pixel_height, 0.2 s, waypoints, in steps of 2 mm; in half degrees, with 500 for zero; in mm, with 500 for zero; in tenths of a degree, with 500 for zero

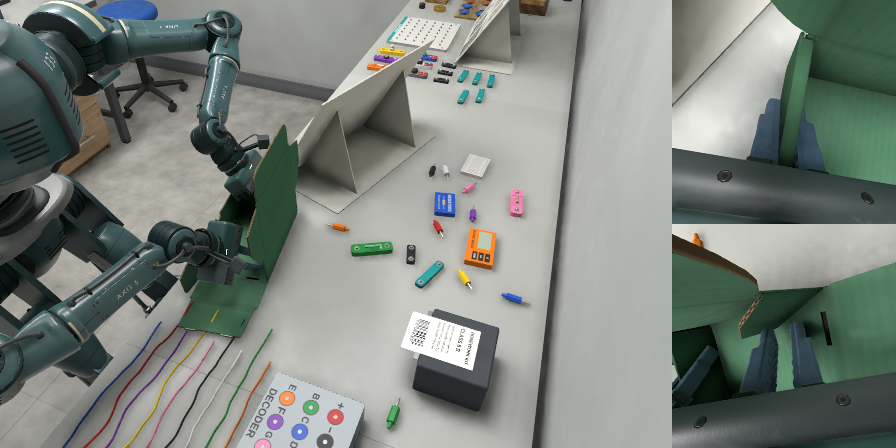R -163 730 681, 51 72 47, -17 62 -77, 13. L -136 735 859, 61 78 -13, -22 1 -98, 9. Base. Camera 1558, 0 68 73, 100 0 0

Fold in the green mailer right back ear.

R261257414498501499501 L276205409500500498498 B500500500
